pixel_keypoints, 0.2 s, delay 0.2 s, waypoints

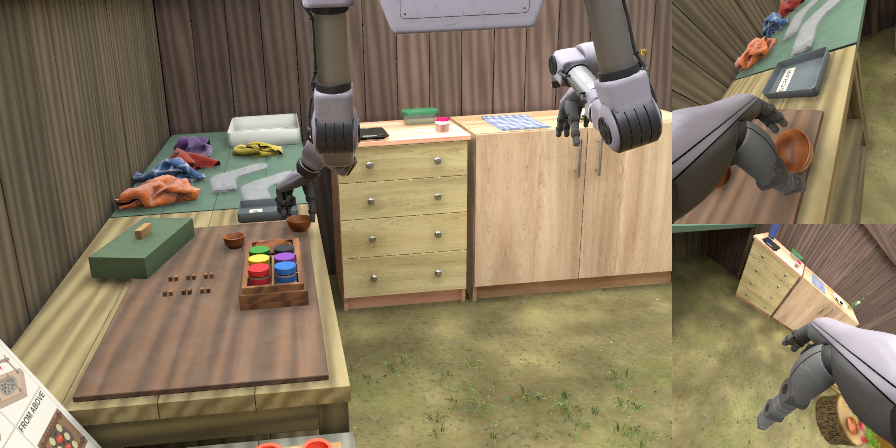R 572 -214 1700, 5 95 31, 4 -32 95, 96, tips 15 -12 123, 26 105 124, 5 106 125, -16 106 122, -40 102 103. L -98 -25 1841, 5 95 31, 77 16 -62, 78, tips 15 0 124, 25 -93 125, 5 -93 125, -11 -40 66, -27 -37 60. Base. Camera 600, -5 -95 -31

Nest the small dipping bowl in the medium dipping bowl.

R733295500738376500724362500t500500500 L459422502473491505452484498t500486500i499512500m500512500r500500500l500500501 B500500500
